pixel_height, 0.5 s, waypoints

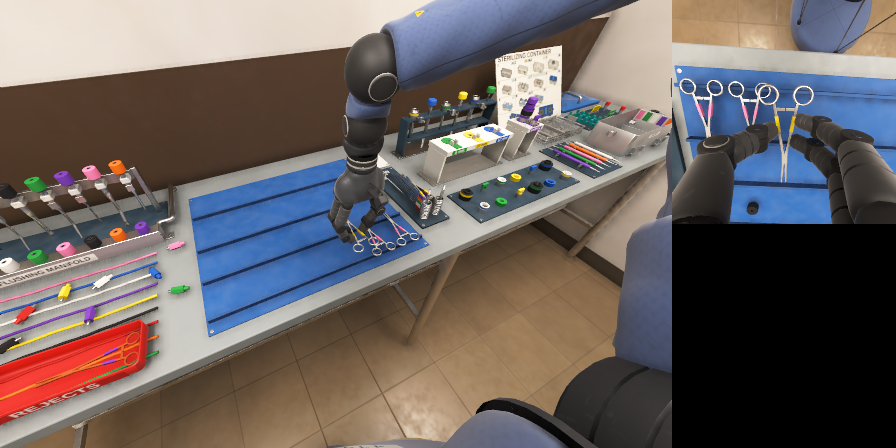R 49 468 460, 0 100 0, -90 0 -43, 16, tips 0 -18 176, 15 22 178, -15 18 178. Base. Head -14 44. Camera 538, 0 70 71, 100 0 0

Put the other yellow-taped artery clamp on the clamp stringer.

R407179136498503504485t500508497i500494498m500495498 B500500500 E501500
